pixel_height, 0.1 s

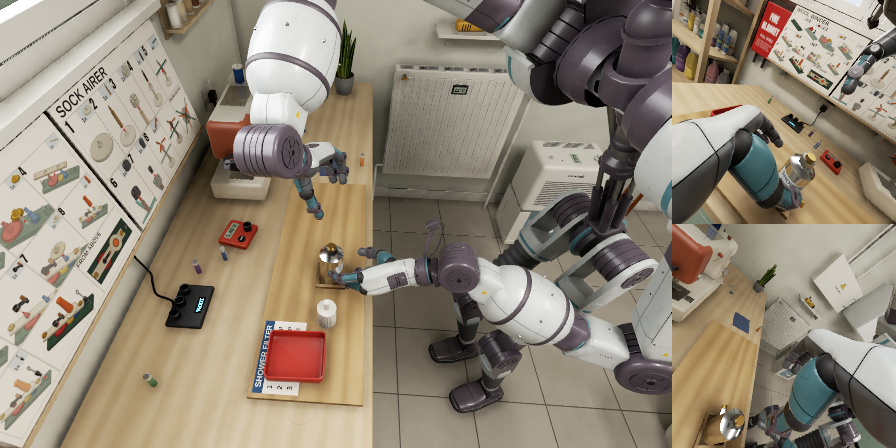R -14 553 597, 29 96 4, 36 -14 92, 82, tips 22 7 154, 30 109 155, 6 109 155. L 39 723 535, -59 48 65, 74 -1 67, 51, tips 22 -9 153, 22 -107 154, 8 -54 93. Camera 850, 1 74 68, 100 -1 0

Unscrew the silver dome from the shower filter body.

R328210250500509516501t500500500i500500500m500500500 L347263112501500502500t500500500i500500500m500500499
